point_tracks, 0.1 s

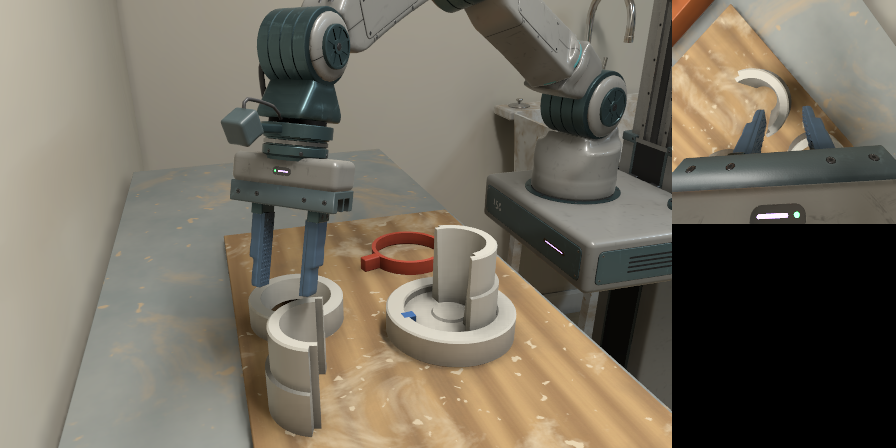R -51 53 588, -10 99 14, -91 -14 38, 43. Base. Camera 416, -3 -92 -39
0: (293.6, 155.1, 0.572)
1: (311.5, 282.2, 0.577)
2: (255.9, 271.1, 0.600)
base: (0.000, 0.000, 0.000)

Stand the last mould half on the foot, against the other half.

0: (294.4, 165.0, 0.574)
1: (312.4, 291.6, 0.578)
2: (256.9, 280.3, 0.602)
